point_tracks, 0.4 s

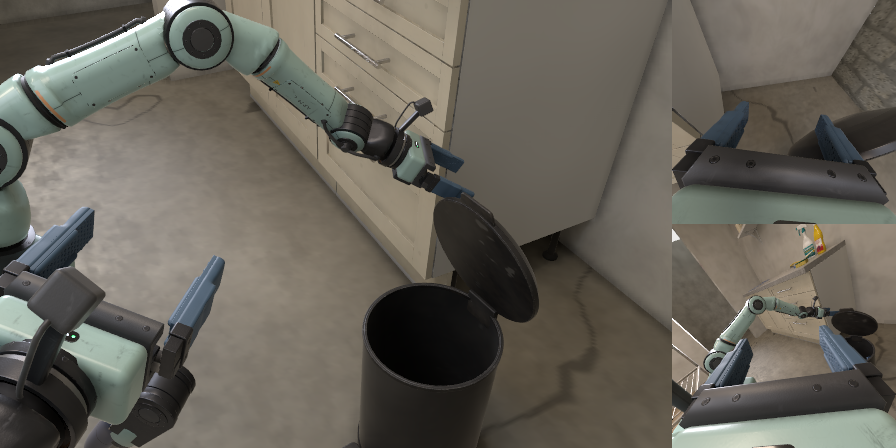R -143 23 449, 21 -55 81, 94 35 0, 94. L 222 -80 1081, 88 37 30, 0 62 -78, 94. Camera 1155, 0 -78 -62
0: (48.9, 375.0, 0.352)
1: (73.1, 226.9, 0.449)
2: (215.4, 280.9, 0.449)
10: (401.8, 151.8, 1.045)
11: (463.7, 197.3, 1.036)
12: (453.3, 161.7, 1.125)

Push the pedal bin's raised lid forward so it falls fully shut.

0: (48.3, 374.7, 0.352)
1: (72.6, 226.6, 0.449)
2: (215.0, 280.6, 0.449)
10: (387.9, 156.7, 1.035)
11: (450.4, 202.6, 1.026)
12: (440.6, 165.9, 1.115)
